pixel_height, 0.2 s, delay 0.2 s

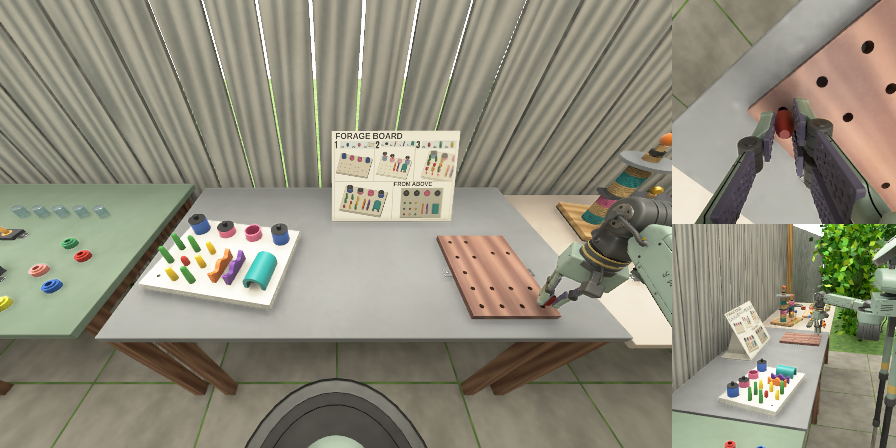R 508 497 286, 0 100 0, -77 0 64, 15. Base. Head 0 42. Camera 552, 0 68 74, 100 0 0

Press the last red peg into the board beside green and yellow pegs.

R530285096500500500485 B500500500 E501500
